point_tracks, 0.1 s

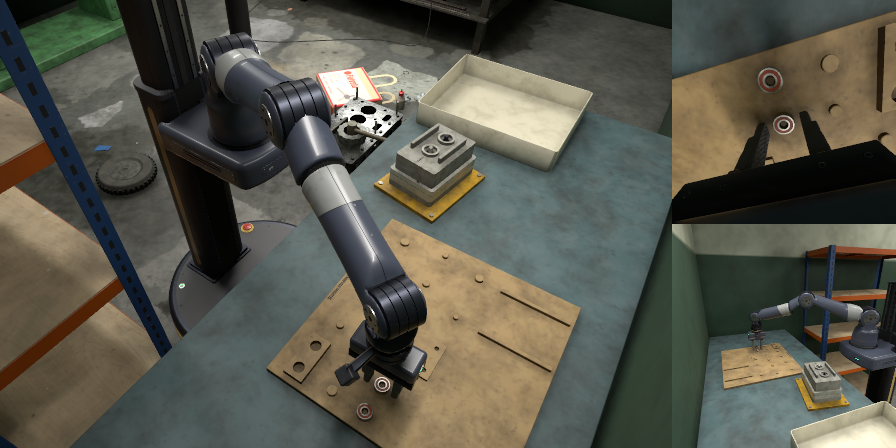R 78 265 822, 0 68 73, -84 -40 37, 42. Base. Camera 811, 0 -68 -73
0: (387.4, 345.2, 0.734)
1: (398.1, 390.7, 0.810)
2: (365.7, 371.6, 0.833)
base: (0.000, 0.000, 0.000)

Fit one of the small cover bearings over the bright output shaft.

0: (387.1, 345.1, 0.734)
1: (387.4, 384.5, 0.817)
2: (375.4, 377.4, 0.826)
